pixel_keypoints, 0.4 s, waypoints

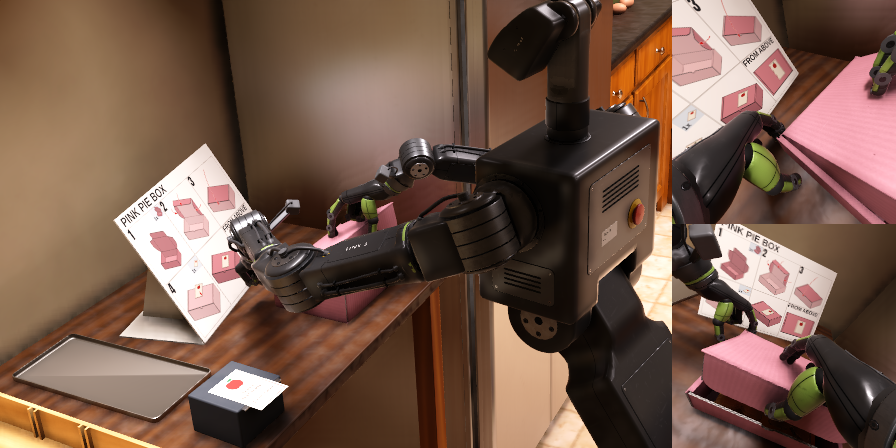R 29 27 2014, -18 95 27, -85 -29 45, 70, tips 15 2 124, 24 86 126, 7 88 125, -10 40 65, -22 39 59. L -115 126 1995, 44 75 48, 50 24 -83, 60, tips 15 -9 124, 23 -85 125, 6 -84 125, -10 -40 66, -21 -39 60. Base. Camera 992, -9 -91 -41

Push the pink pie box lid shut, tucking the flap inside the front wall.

R534455500530544507501522501t501512501i500499500m500496500r500500496l501500497 L416525500453598501436583499t500500500i501501501m500500500r500500500l500500500 B500500500
